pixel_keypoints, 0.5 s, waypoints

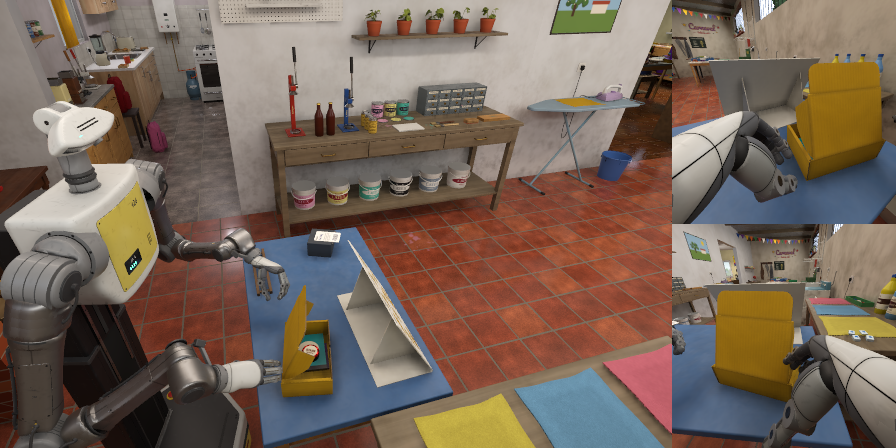R -224 405 1033, 1 36 93, 100 -9 2, 104, tips 9 -9 133, 25 112 135, 7 112 135, -11 113 132. L -217 252 1294, 10 99 -4, -99 10 0, 24, tips 15 -31 134, 25 -71 135, 7 -71 135, -11 -71 132. Base. Camera 1821, 0 -84 -54

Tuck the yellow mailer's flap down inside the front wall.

R407643578404674558444661544t500500500i500501500m500501500r500500500 L419585462425632492435629490t500499500i500499500m500501500r500500500 B500500500
